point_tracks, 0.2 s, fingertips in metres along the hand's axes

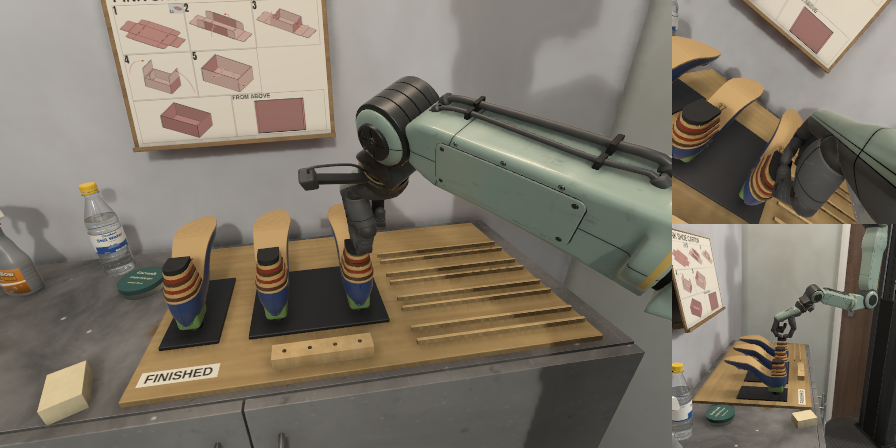R 39 35 548, 4 86 51, -12 -50 86, 0, tips 22 43 129, 25 63 131, 8 52 89, -14 49 79. Base. Camera 423, -5 -90 -43
0: (357.6, 177.8, 0.487)
1: (359.1, 246.8, 0.540)
2: (356.9, 240.3, 0.557)
3 thumb: (0.022, 0.043, 0.129)
4 index: (0.025, 0.063, 0.131)
5 middle: (0.008, 0.052, 0.089)
6 ring: (-0.014, 0.049, 0.079)
base: (0.000, 0.000, 0.000)

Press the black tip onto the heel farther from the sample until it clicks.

0: (357.7, 184.1, 0.492)
1: (359.2, 252.0, 0.544)
2: (357.0, 245.4, 0.561)
3 thumb: (0.022, 0.047, 0.129)
